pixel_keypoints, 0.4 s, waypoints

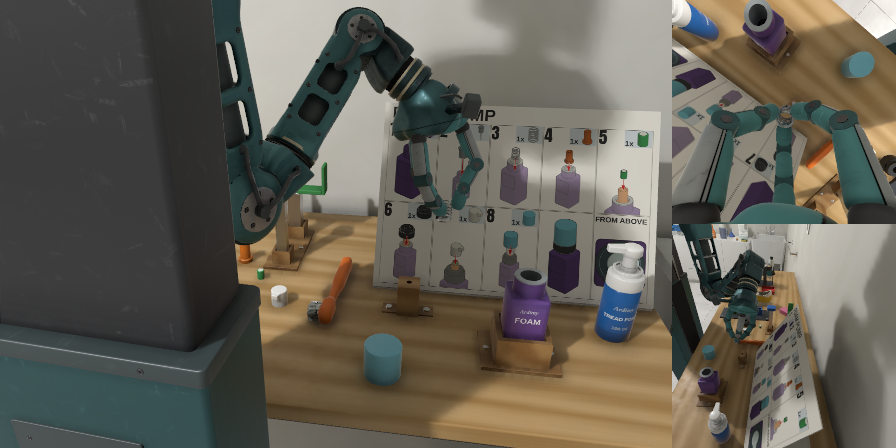R 148 -30 749, 22 96 18, -97 20 13, 16, tips 0 -15 152, 15 9 152, -14 8 152. Base. Camera 482, -1 -90 -44

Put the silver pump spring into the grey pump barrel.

R660373417679513419662516424t500504499i496497498m506498497 B500500500
